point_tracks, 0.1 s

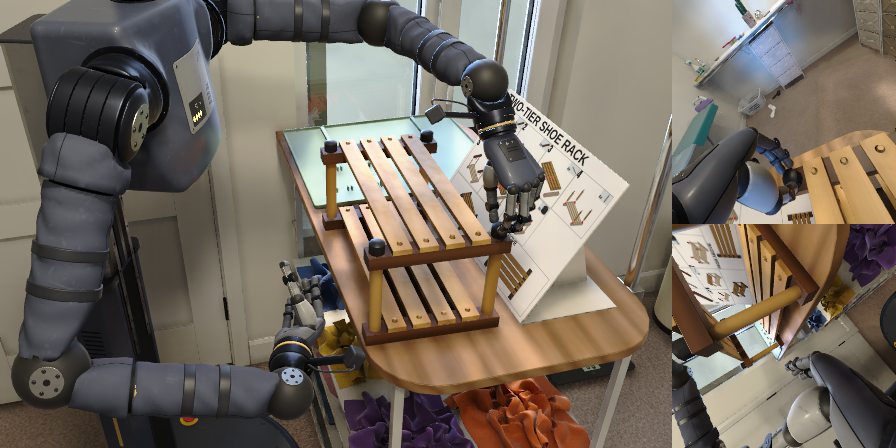R -60 86 1109, -21 -91 37, 32 29 90, 96, tips 15 -12 123, 21 106 124, 4 106 125, -13 107 122, -28 104 102. L 265 -4 1089, 1 83 55, -42 -50 76, 17, tips 15 -30 124, 24 -63 125, 7 -62 125, -10 -41 66, -21 -39 60. Base. Camera 806, -1 -84 -55
0: (312.6, 346.9, 1.066)
1: (284.5, 267.5, 1.057)
2: (310.8, 283.0, 1.162)
3: (0.015, -0.012, 0.123)
4: (0.021, 0.106, 0.124)
5: (0.004, 0.106, 0.125)
6: (-0.013, 0.107, 0.122)
7: (-0.028, 0.104, 0.102)
10: (510.0, 153.9, 1.023)
11: (492.9, 214.5, 1.104)
12: (506.9, 226.1, 1.075)
13: (0.015, -0.030, 0.124)
14: (0.024, -0.063, 0.125)
15: (0.007, -0.062, 0.125)
16: (-0.010, -0.041, 0.066)
17: (-0.021, -0.039, 0.060)
base: (0.000, 0.000, 0.000)

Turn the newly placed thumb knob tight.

0: (313.1, 347.1, 1.065)
1: (285.1, 267.6, 1.057)
2: (311.3, 283.2, 1.161)
10: (510.2, 156.1, 1.026)
11: (496.8, 216.0, 1.107)
12: (503.2, 228.4, 1.077)
13: (0.013, -0.032, 0.124)
14: (0.023, -0.063, 0.125)
15: (0.006, -0.063, 0.126)
16: (-0.010, -0.040, 0.065)
